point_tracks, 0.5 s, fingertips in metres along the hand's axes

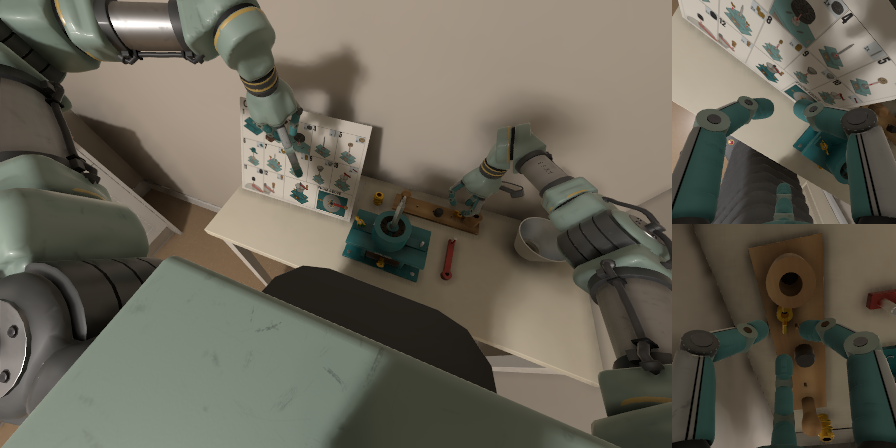R 405 -59 715, 0 53 85, -88 40 -25, 34, tips 0 -25 146, 21 12 147, -22 13 147. L -116 -207 530, 6 23 97, 65 -74 14, 78, tips 0 19 146, 17 -10 147, -90 -52 134. Base. Camera 641, 0 -53 -85
0: (483.1, 178.2, 0.613)
1: (468.2, 201.3, 0.721)
2: (455.7, 207.7, 0.708)
3 thumb: (0.000, -0.025, 0.146)
4 index: (0.021, 0.012, 0.147)
5 middle: (-0.022, 0.013, 0.147)
10: (268.0, 96.0, 0.414)
11: (299.9, 121.5, 0.537)
12: (271.5, 150.2, 0.523)
13 thumb: (0.000, 0.019, 0.146)
14 index: (0.017, -0.010, 0.147)
15 middle: (-0.090, -0.052, 0.134)
base: (0.000, 0.000, 0.000)

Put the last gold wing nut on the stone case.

0: (475.1, 187.6, 0.647)
1: (462.1, 208.4, 0.755)
2: (450.0, 214.5, 0.742)
10: (267.9, 96.0, 0.414)
11: (299.9, 121.5, 0.537)
12: (271.4, 150.3, 0.523)
